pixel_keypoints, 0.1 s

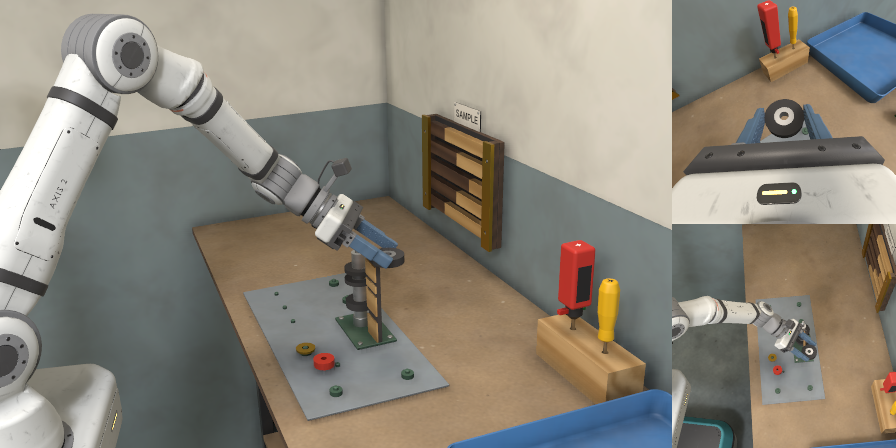R 86 48 1236, 83 55 3, -20 36 -91, 55. Base. Camera 1520, -5 -93 -35

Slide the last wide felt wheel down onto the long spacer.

R481455533540503526534523535 B500500500
